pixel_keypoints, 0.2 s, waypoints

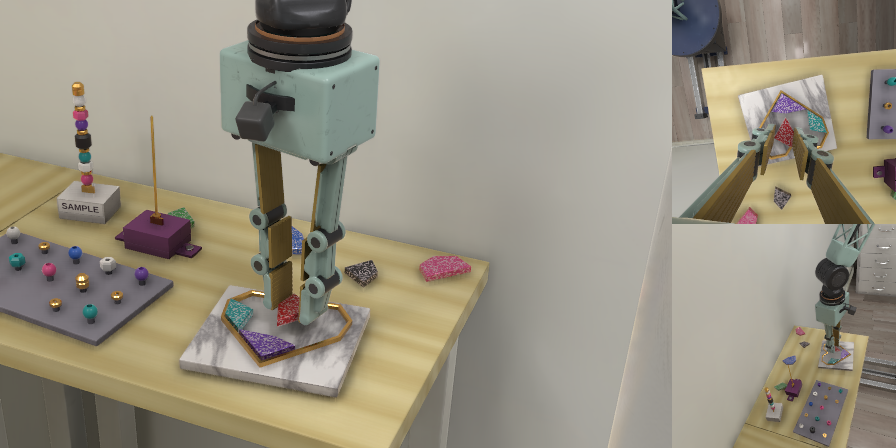R -39 64 943, -3 88 47, -81 -30 50, 31. Camera 560, 3 -88 -47

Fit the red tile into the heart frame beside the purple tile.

R459432500475606504440588496
